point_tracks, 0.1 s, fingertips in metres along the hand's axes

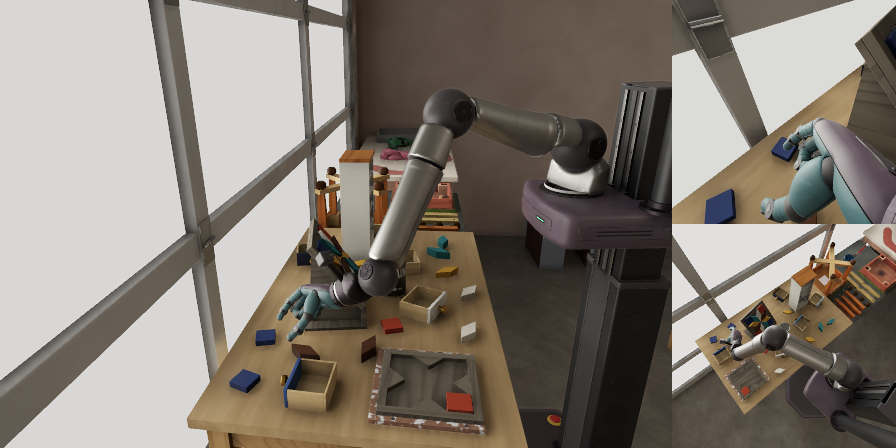R -105 214 1001, -65 76 0, -36 -31 88, 46, tips 15 5 124, 15 88 126, 6 43 74, -10 40 66, -22 39 59. Base. Camera 628, -4 -94 -35
0: (322.7, 280.9, 1.000)
1: (290.2, 331.5, 0.972)
2: (281.9, 316.0, 1.030)
3 thumb: (0.015, 0.005, 0.124)
4 index: (0.015, 0.088, 0.126)
5 middle: (0.006, 0.043, 0.074)
6 ring: (-0.010, 0.040, 0.066)
7 little: (-0.022, 0.039, 0.059)
base: (0.000, 0.000, 0.000)

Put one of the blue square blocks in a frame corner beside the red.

0: (307.4, 278.5, 1.033)
1: (272.0, 324.2, 1.019)
2: (270.6, 308.9, 1.080)
5 middle: (0.006, 0.043, 0.073)
7 little: (-0.022, 0.040, 0.059)
